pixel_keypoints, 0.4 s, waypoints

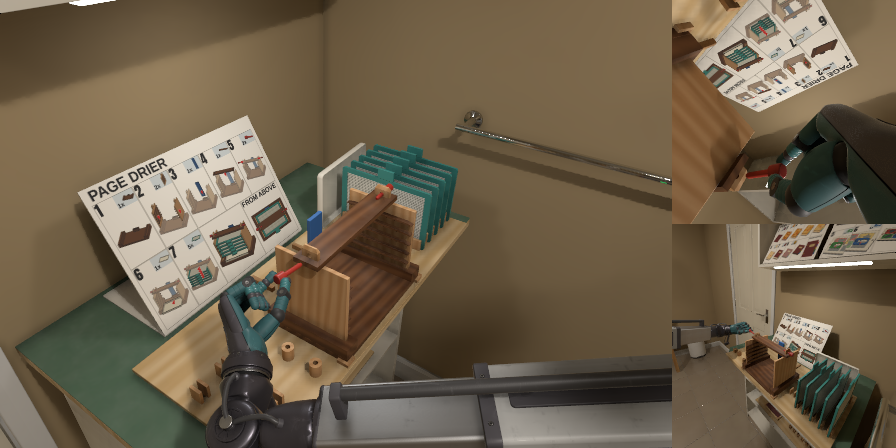R -88 88 729, 56 -67 49, -82 -34 47, 0, tips 15 37 121, 16 63 122, 7 33 70, -8 29 64, -17 31 56. Base. Camera 695, 2 -82 -57

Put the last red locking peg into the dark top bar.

R392679505447588503437580503t501512496i502489497m500500500r500500499l501500501 B500500500
